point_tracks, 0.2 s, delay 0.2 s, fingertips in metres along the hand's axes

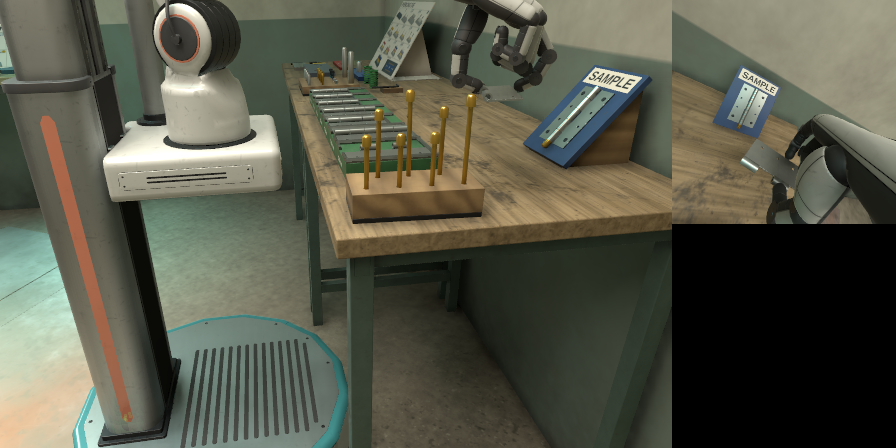R 260 -211 774, 5 90 43, 98 3 -18, 29, tips 23 33 157, 23 101 158, 10 64 89, -15 61 79, -31 59 72. Base. Camera 1118, -2 -90 -43
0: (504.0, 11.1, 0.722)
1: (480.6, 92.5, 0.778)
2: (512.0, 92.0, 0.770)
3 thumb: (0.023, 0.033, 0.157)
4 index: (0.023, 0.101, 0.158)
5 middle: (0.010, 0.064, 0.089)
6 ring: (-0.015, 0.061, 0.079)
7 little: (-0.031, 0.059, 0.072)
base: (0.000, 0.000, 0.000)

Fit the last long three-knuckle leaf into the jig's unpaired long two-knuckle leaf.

0: (491.1, 12.2, 0.730)
1: (473.6, 92.8, 0.783)
2: (493.6, 91.5, 0.785)
3 thumb: (0.023, 0.050, 0.152)
4 index: (0.026, 0.083, 0.150)
6 ring: (-0.014, 0.061, 0.080)
7 little: (-0.030, 0.059, 0.073)
